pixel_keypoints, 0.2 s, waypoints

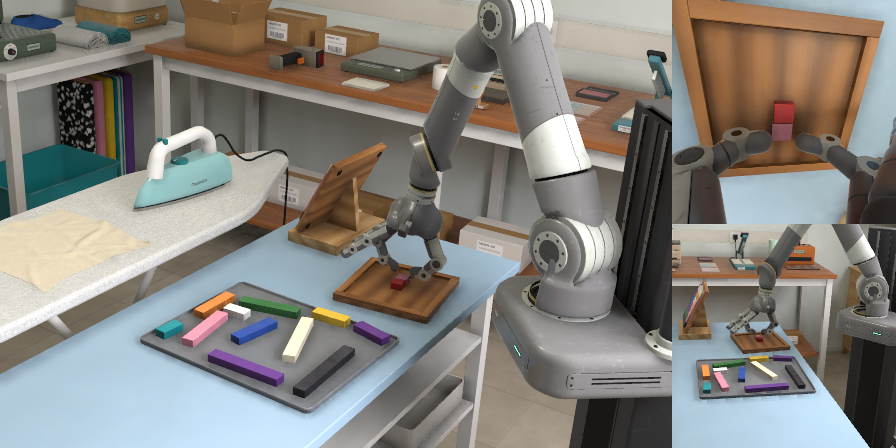R 143 102 2038, -17 88 44, -89 -33 31, 25, tips 0 -25 158, 30 124 157, 0 23 160, -30 124 157. Base. Camera 1698, 5 -92 -39

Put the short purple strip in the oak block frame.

R574494489570573490553565488t500501500i500500500m500500500r500500500 B500500500
